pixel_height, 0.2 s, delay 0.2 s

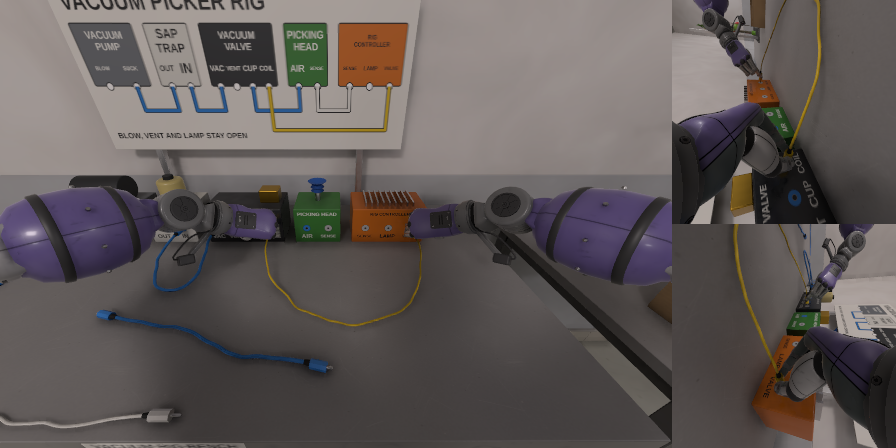R 196 329 502, 0 64 76, -100 0 0, 2, tips 14 34 124, 16 58 125, 7 45 63, -10 43 56. L -166 329 501, 0 64 77, -100 0 0, 2, tips 15 -35 124, 16 -58 125, 6 -45 63, -10 -43 56. Base. Head 0 31. Camera 380, 0 52 86, 100 0 0

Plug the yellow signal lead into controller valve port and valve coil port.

R414232050500500500498t502507498i501493498m500500500r500499500 L268232051500500500498t500493498i501507498m500500501r500501500 B500500500
